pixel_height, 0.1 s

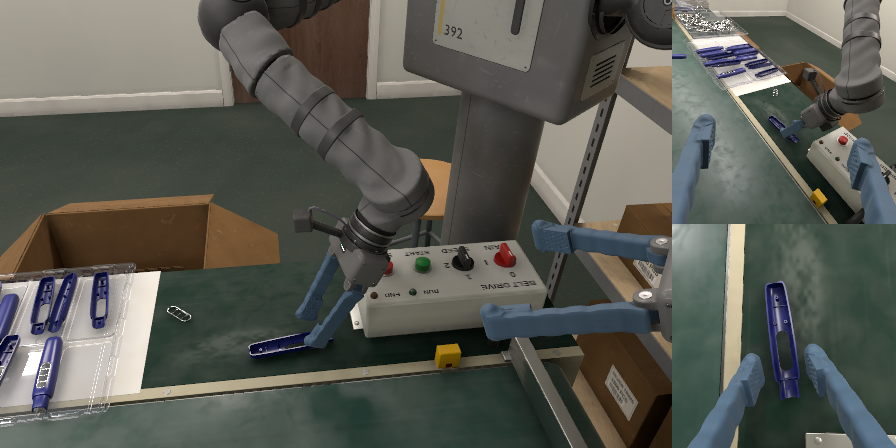R -29 615 602, -45 89 -12, -28 -1 96, 40. L 176 348 404, -77 39 51, 54 -3 84, 124. Camera 657, 0 58 81, 100 -1 0

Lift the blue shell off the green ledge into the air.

R311334020499500501500
